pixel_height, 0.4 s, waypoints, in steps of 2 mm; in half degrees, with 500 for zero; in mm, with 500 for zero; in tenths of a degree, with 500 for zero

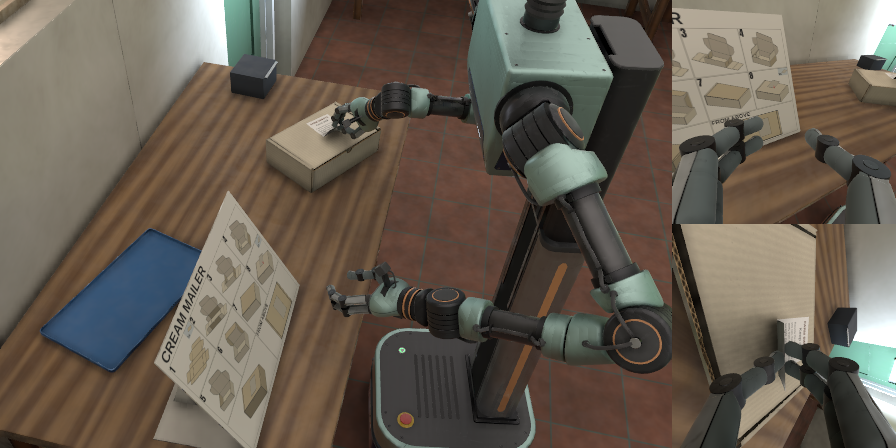R 65 1047 1453, -52 69 50, -49 -72 49, 0, tips 0 -7 146, 12 8 147, -12 7 148. L 65 993 846, -74 37 56, 60 0 80, 44, tips 0 31 145, 12 -30 146, -12 -30 147. Base. Camera 1944, 3 70 72, 100 -5 0

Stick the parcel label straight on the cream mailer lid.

R337126444459500457528t500480499i500516499m500517499 L343284476499502500499t500499501i500500500m500501500 B500500500
